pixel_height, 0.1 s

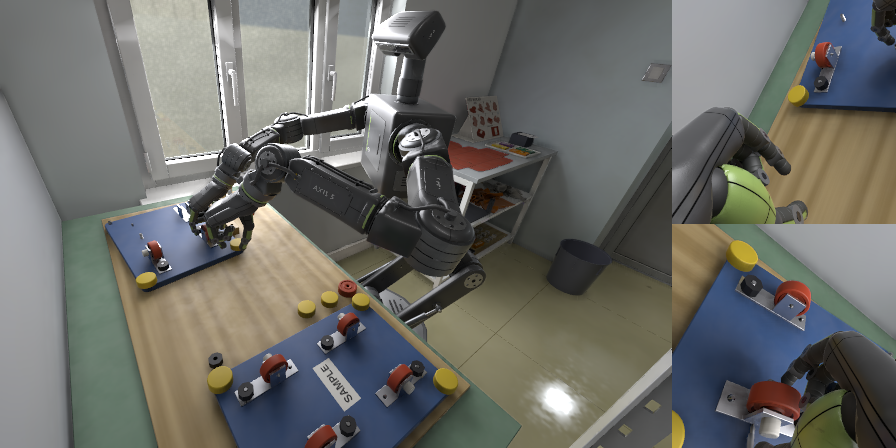R -332 503 751, 0 100 0, -83 0 -55, 35, tips 15 12 125, 16 81 125, 6 44 74, -10 40 66, -22 39 59. L -189 389 528, 0 100 0, 100 0 -2, 14, tips 15 -26 124, 15 -67 125, 6 -43 74, -9 -40 66, -21 -39 59. Base. Camera 565, 4 52 85, 100 -8 0

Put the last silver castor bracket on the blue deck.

R208227065i500500500m500500500r500500499l500500500 L232243176500500500501t499500500i500500500m500500500r500500500l500500501 B500500500
